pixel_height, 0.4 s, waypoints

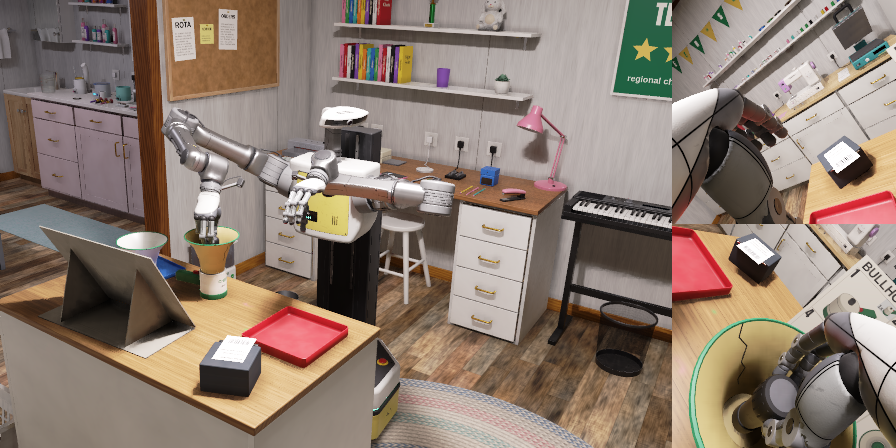R -357 701 1799, 0 100 0, -10 0 -99, 39, tips 14 21 134, 26 77 135, 7 76 134, -11 47 60. L -93 583 1651, -15 87 -48, 26 50 83, 93, tips 10 3 134, 25 -106 136, 7 -105 135, -11 -107 131. Base. Camera 881, 1 33 94, 100 -3 0

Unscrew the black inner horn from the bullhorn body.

R211240180500570500511t499495500i500506500m500507500r500497507 L295222298500500500501t500500500i500500500m500500500r500499500 B500500500
